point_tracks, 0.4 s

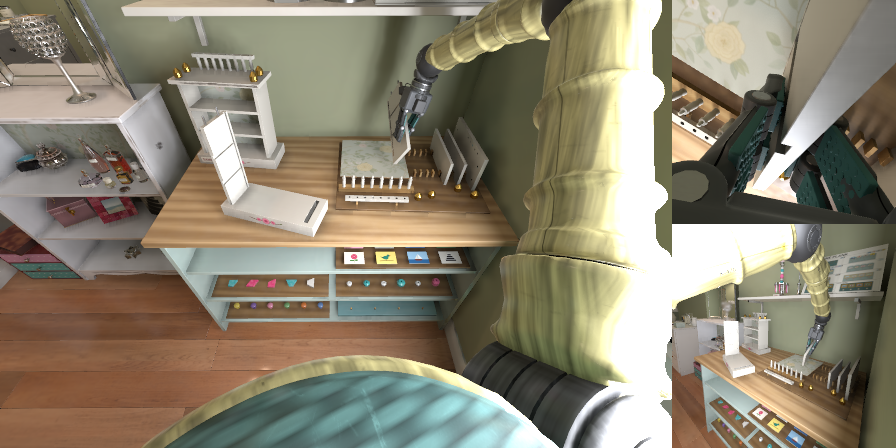R 227 -309 939, -23 75 62, 96 7 27, 12. Base. Camera 614, 0 -69 -73
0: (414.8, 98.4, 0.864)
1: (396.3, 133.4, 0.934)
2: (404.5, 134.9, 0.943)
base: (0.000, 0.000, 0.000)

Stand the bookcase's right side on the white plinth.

0: (402.1, 100.0, 0.865)
1: (380.2, 129.3, 0.950)
2: (384.9, 130.5, 0.958)
